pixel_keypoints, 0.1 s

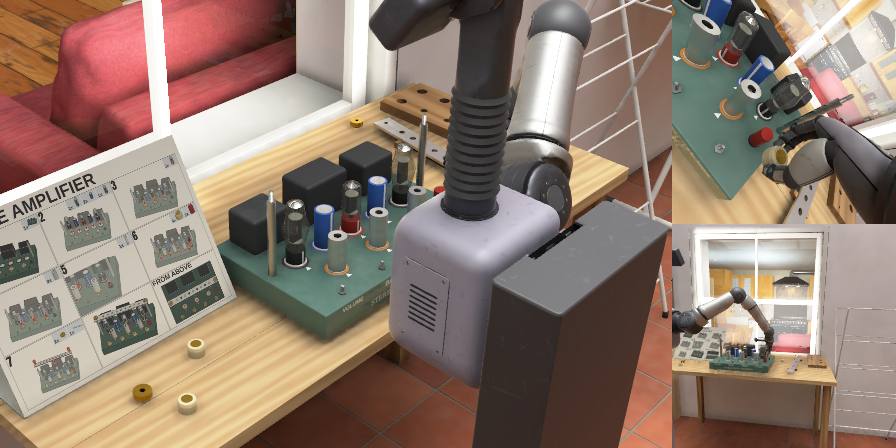R 234 -85 1905, -1 84 54, -82 -32 48, 22, tips 13 21 104, 20 55 105, 5 56 105, -9 35 47. Base. Camera 1080, 2 -84 -54

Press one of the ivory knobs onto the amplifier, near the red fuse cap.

R624373486626462490611458483t501514496i499495498m500492497r500500500 B500500500
